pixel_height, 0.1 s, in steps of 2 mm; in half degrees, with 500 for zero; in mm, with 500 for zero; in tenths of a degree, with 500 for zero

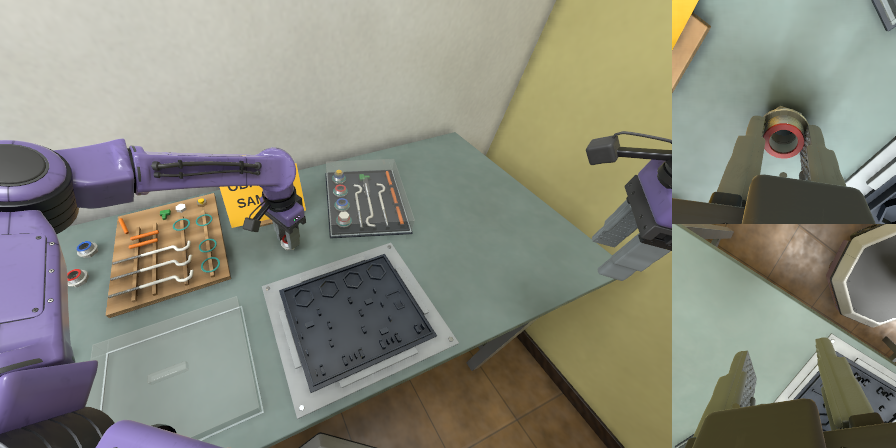R 377 323 237, 0 100 0, -41 0 -91, 50. L -116 552 448, 0 100 0, 73 0 -68, 31. Base. Camera 1433, 0 74 67, 100 0 0

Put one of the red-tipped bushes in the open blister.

R611252555 L287233460500504500492 B500500500
